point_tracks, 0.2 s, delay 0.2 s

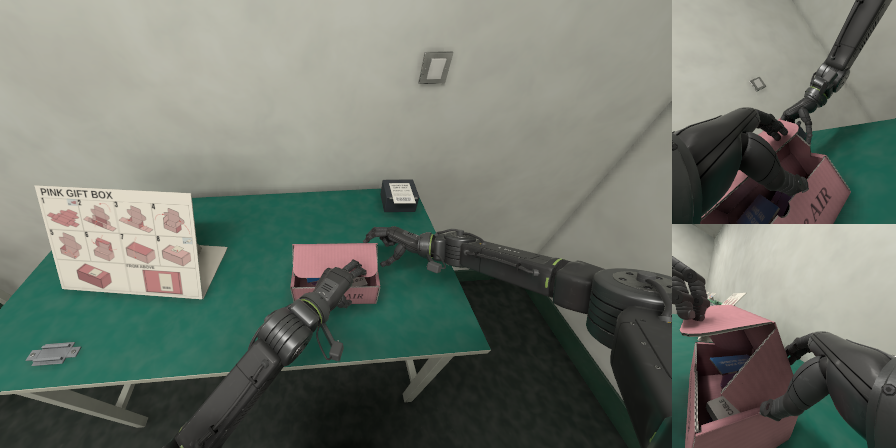R 106 73 700, -67 52 53, -56 -82 10, 62, tips 13 2 104, 20 77 105, 5 76 105, -8 34 56, -18 33 50. L 41 140 589, 44 23 87, -38 92 -5, 61, tips 13 -2 105, 20 -76 105, 5 -77 105, -8 -34 55, -18 -33 50. Base. Camera 682, 0 -70 -71
0: (412.2, 227.4, 0.637)
1: (383.8, 263.5, 0.695)
2: (366.2, 237.9, 0.704)
3: (0.013, 0.002, 0.104)
4: (0.020, 0.077, 0.105)
5: (0.005, 0.076, 0.105)
6: (-0.008, 0.034, 0.056)
7: (-0.018, 0.033, 0.050)
10: (328.4, 284.3, 0.485)
11: (346.4, 302.8, 0.587)
12: (360.2, 268.8, 0.591)
13: (0.013, -0.002, 0.105)
14: (0.020, -0.076, 0.105)
15: (0.005, -0.077, 0.105)
16: (-0.008, -0.034, 0.055)
17: (-0.018, -0.033, 0.050)
base: (0.000, 0.000, 0.000)

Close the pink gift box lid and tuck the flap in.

0: (412.1, 228.3, 0.636)
1: (383.7, 264.1, 0.695)
2: (366.3, 239.0, 0.703)
4: (0.020, 0.074, 0.105)
5: (0.005, 0.077, 0.105)
10: (325.4, 296.8, 0.534)
11: (346.2, 303.6, 0.642)
12: (357.5, 273.0, 0.633)
17: (-0.018, -0.033, 0.049)
